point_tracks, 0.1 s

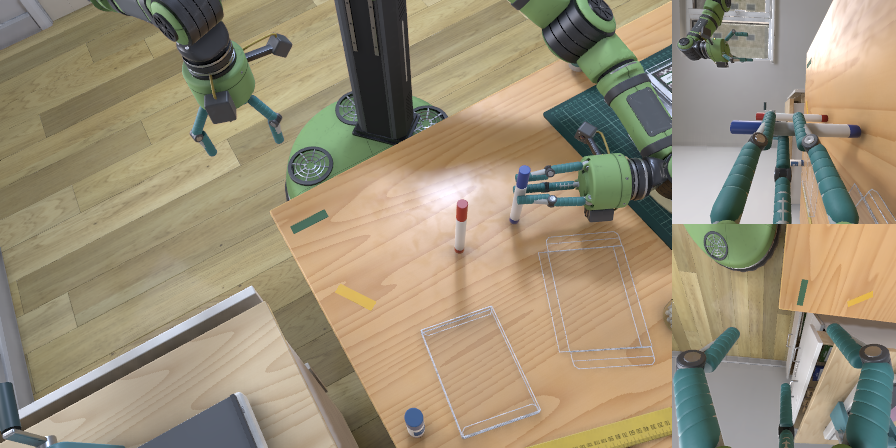R -134 -137 864, 16 48 87, 90 28 -32, 102. L 291 -54 902, -99 8 14, 14 -2 99, 24. Camera 1636, -16 -48 -87
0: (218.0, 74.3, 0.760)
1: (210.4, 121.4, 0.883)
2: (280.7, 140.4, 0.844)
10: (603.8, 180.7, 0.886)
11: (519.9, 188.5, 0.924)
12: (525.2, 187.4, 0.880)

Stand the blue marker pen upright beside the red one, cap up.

0: (218.0, 74.2, 0.760)
1: (210.4, 121.3, 0.883)
2: (280.7, 140.3, 0.844)
10: (602.8, 183.1, 0.892)
11: (519.7, 190.7, 0.928)
12: (524.3, 189.9, 0.889)
